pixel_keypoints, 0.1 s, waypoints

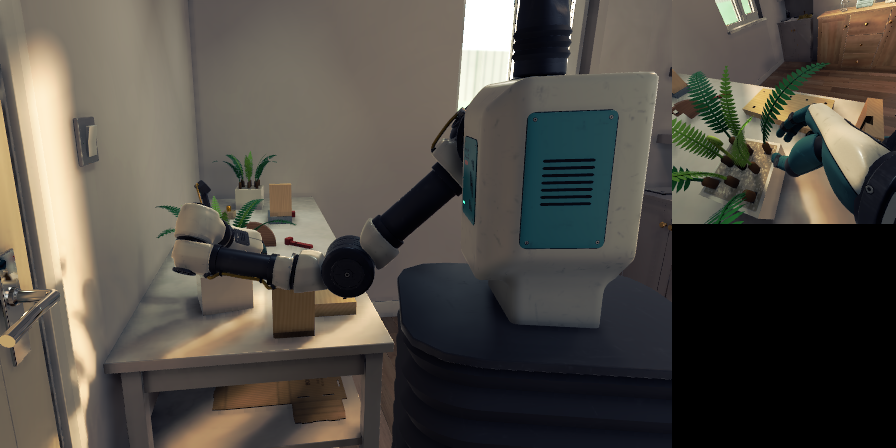R -225 75 1093, -26 49 83, 94 -7 33, 25, tips 15 27 124, 24 67 125, 6 67 125, -10 40 66, -21 39 59. Base. Camera 1269, 1 -97 -26

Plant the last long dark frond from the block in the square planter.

R395520454380557457403554460t500499500i500500500m500501500r500499500l500500500 B500500500
